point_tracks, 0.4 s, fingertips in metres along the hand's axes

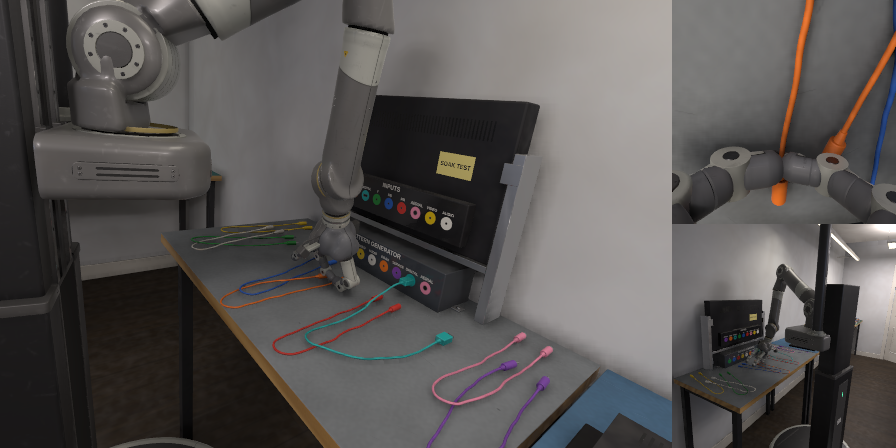R -5 139 884, -3 82 57, -62 -46 64, 0, tips 0 -12 158, 30 123 158, 0 7 161, -30 123 158. Base. Camera 391, 11 -95 -28
0: (334.3, 240.8, 0.816)
1: (335.5, 282.5, 0.878)
2: (330.4, 277.9, 0.890)
3 thumb: (0.000, -0.012, 0.158)
4 index: (0.030, 0.123, 0.158)
5 middle: (0.000, 0.007, 0.161)
6 ring: (-0.030, 0.123, 0.158)
base: (0.000, 0.000, 0.000)

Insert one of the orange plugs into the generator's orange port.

0: (334.2, 235.7, 0.813)
1: (335.3, 278.0, 0.874)
2: (330.2, 273.4, 0.887)
3 thumb: (0.000, 0.010, 0.141)
4 index: (0.030, 0.110, 0.168)
5 middle: (0.000, -0.027, 0.131)
6 ring: (-0.030, 0.110, 0.168)
